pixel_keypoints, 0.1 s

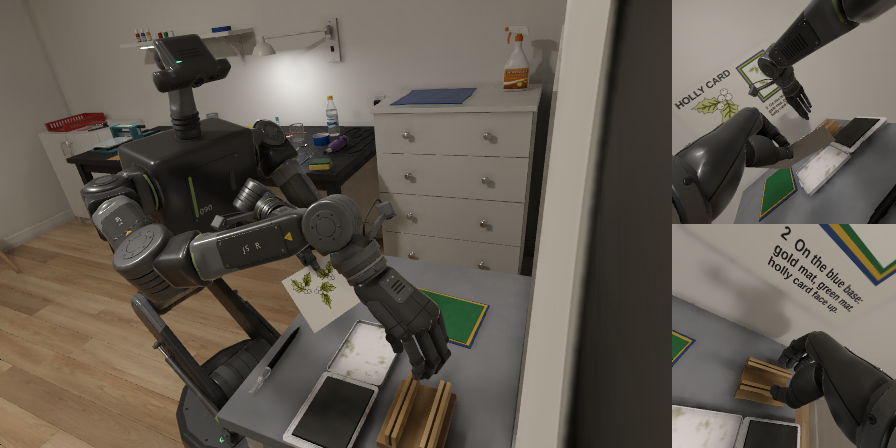R 111 182 592, 13 87 47, 78 20 -60, 36, tips 15 21 125, 21 72 126, 4 72 125, -13 72 121, -27 75 109. L -43 76 775, 52 84 -13, -41 39 83, 0, tips 15 -42 126, 16 -55 126, 6 -44 70, -10 -41 62, -21 -40 56. Base. Camera 562, -12 -88 -45

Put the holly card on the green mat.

R573588501561679498592700503m500500500l500499500 L444479500474561500478557500t500492498i501509498m500500501r500500500l500500500 B505501494
